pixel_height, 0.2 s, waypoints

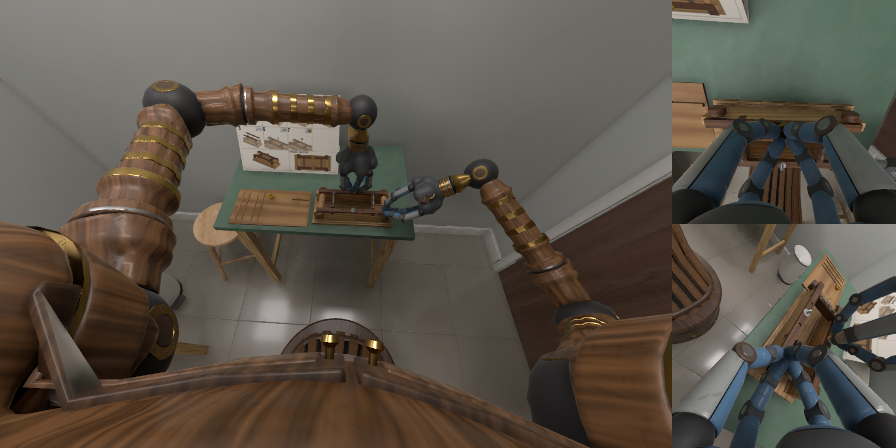R 181 634 450, -76 64 4, 5 0 100, 7, tips 0 -14 178, 11 -1 178, 2 13 179, -6 1 172. L 64 621 541, 0 100 -1, 71 1 70, 8, tips 0 13 175, 15 -6 177, -5 -15 176, -15 4 176. Base. Camera 726, 0 85 52, 100 0 0

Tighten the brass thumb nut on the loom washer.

R387209090500500500493t500503499i496500498m500496498r492500504 L353186101501506500492t500495497i484506490m505514491r514496491 B500500500
